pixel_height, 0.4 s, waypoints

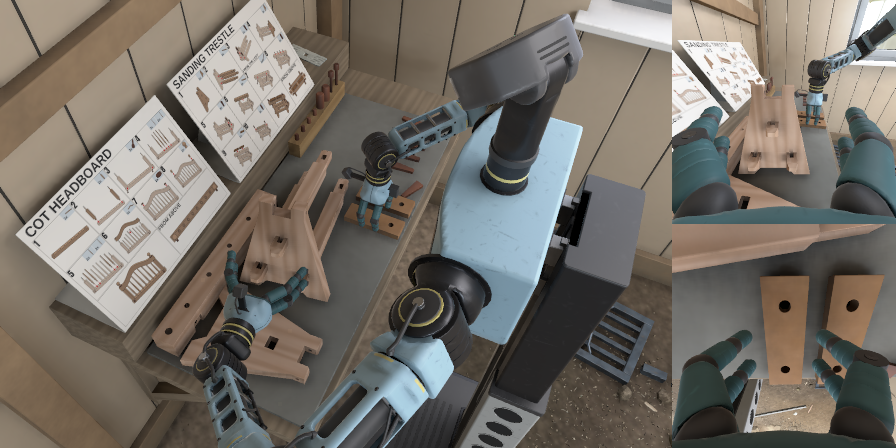R 96 1144 902, 0 100 0, 43 0 90, 66, tips 19 -41 131, 19 41 131, -19 41 131, -19 -41 131. L -133 923 590, 27 11 96, 96 -1 -27, 112, tips 19 71 128, 19 -71 128, -19 -71 128, -19 71 128. Base. Camera 1201, 0 80 60, 100 0 0

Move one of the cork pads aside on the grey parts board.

R374219029500500501501t500500500i500500500m500500500r500500500 L266269279t499500501i500499500m500500500r500501499 B500500500
